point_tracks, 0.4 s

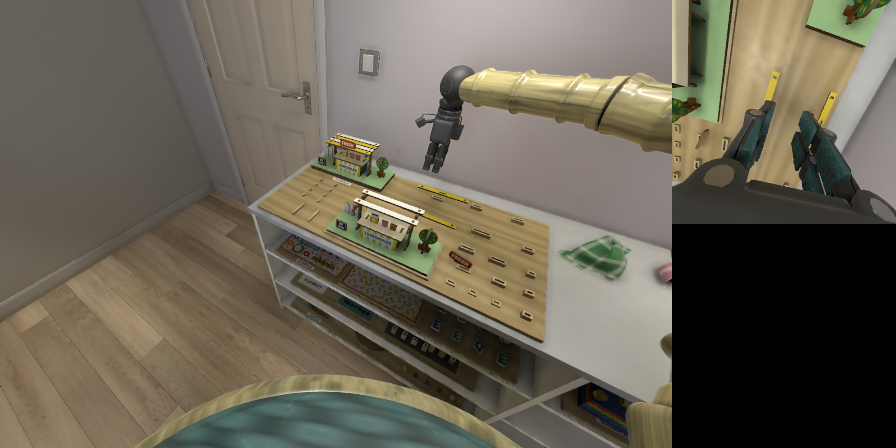R 317 -198 825, 0 72 69, 54 -58 61, 34. Base. Head 9 44. Camera 630, 0 -72 -69
0: (444.1, 125.3, 0.742)
1: (430.4, 165.6, 0.808)
2: (435.4, 158.4, 0.841)
base: (0.000, 0.000, 0.000)
head: (0.151, 0.768)

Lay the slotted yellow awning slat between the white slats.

0: (455.7, 129.6, 0.807)
1: (442.4, 166.5, 0.875)
2: (446.6, 159.6, 0.907)
head: (0.153, 0.768)
